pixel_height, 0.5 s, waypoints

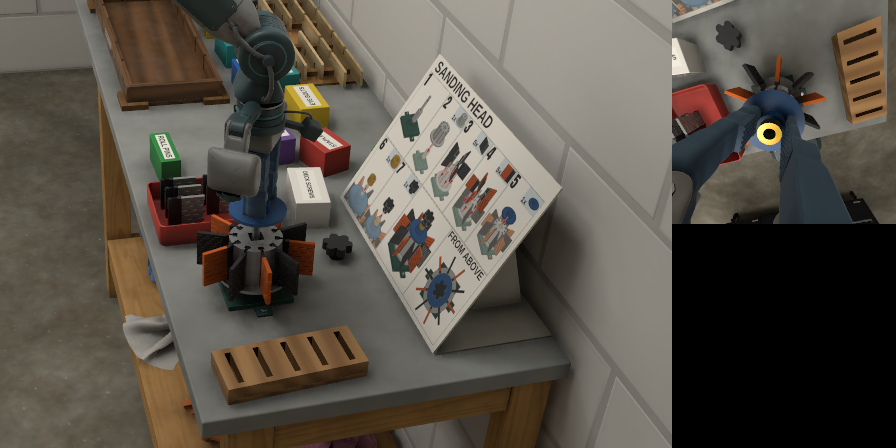R -47 836 1284, 0 100 0, -25 0 -97, 31. Camera 993, 5 55 83, 100 -8 0

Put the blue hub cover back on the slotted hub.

R254210149500500500469
